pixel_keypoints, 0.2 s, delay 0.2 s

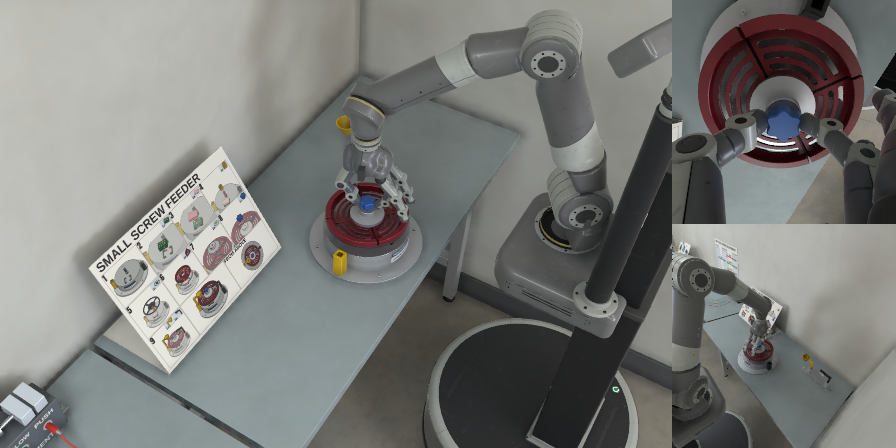R 74 -57 1777, 4 68 73, 96 17 -20, 29, tips 0 -28 176, 30 96 176, 0 24 178, -30 94 176. Base. Camera 1415, 0 -68 -74

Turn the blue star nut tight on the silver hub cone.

R530406499519460499543466498t500494500i500506497m500507501r500505497 B500500500
